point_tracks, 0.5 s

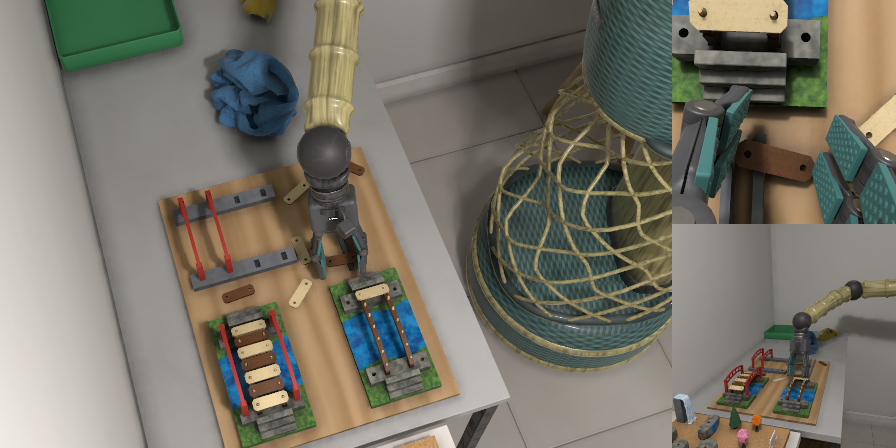R 9 66 1624, 12 78 61, -99 12 5, 57. Camera 2299, 2 -48 -88
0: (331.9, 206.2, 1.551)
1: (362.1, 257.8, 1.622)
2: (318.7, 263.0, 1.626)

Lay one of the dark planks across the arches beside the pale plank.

0: (363.2, 215.4, 1.494)
1: (387.1, 276.4, 1.552)
2: (348.2, 283.2, 1.541)
